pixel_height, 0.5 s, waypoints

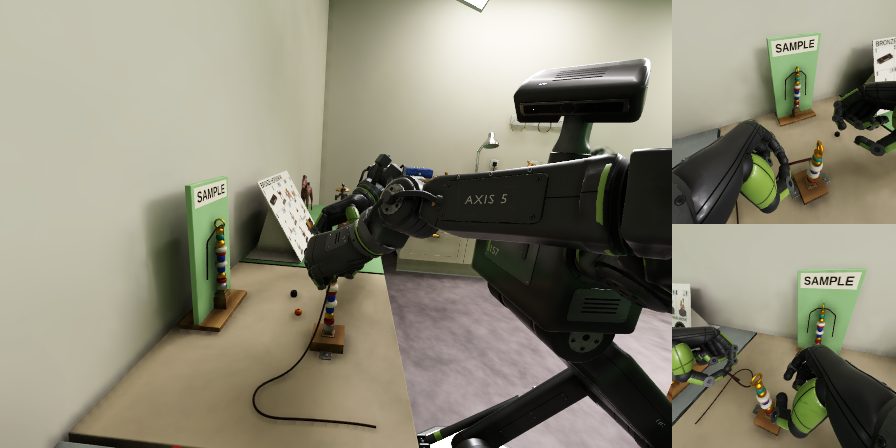R 15 217 605, 0 76 -64, -100 0 0, 10, tips 17 29 107, 18 65 108, 6 43 74, -10 40 66, -21 39 60. L 7 230 495, 6 85 53, 99 0 -11, 0, tips 17 -37 106, 20 -49 107, 7 -45 63, -10 -43 56, -22 -42 51. Base. Camera 408, 2 26 96, 100 -6 0

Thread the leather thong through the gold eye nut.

R335248190500500500501t500500500i500500500m500500500r500499500l500500500 L330272179505489499500t501494497i501506496m500501501r499500500l501501501 B500500500
